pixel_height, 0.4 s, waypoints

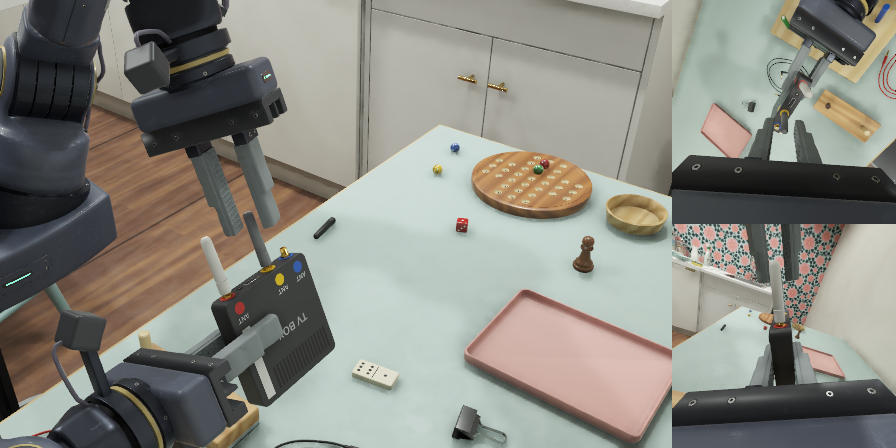R -69 436 495, 60 3 80, 74 -40 -54, 20. L -74 354 547, 30 92 -26, -92 35 16, 25. Camera 606, 0 55 83, 100 0 0

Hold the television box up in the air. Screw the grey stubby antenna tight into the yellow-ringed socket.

R254329170500500500480 L226158300482444516500
